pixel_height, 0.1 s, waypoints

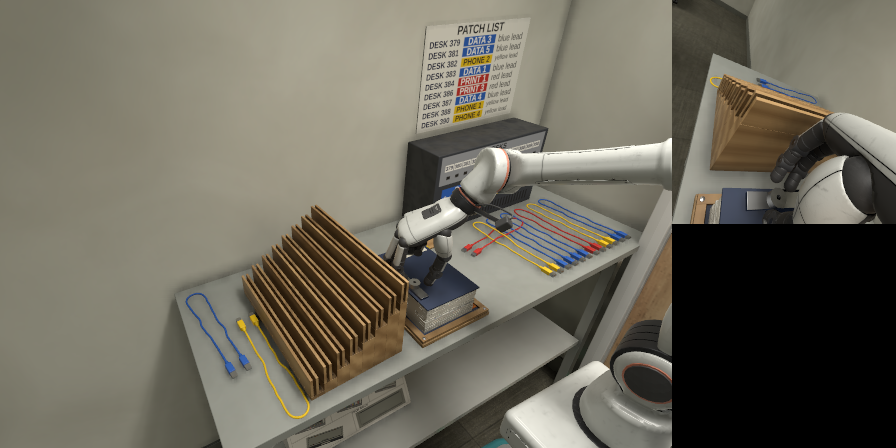R 173 579 693, -3 100 0, -100 -3 1, 33, tips 21 39 177, 34 93 178, 9 94 178, -14 57 94, -30 55 85. Base. Camera 705, -1 53 85, 100 1 0

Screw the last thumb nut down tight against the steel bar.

R415277125499432500501t500500500i500500500m500500500r500500500l501500499 B500500500
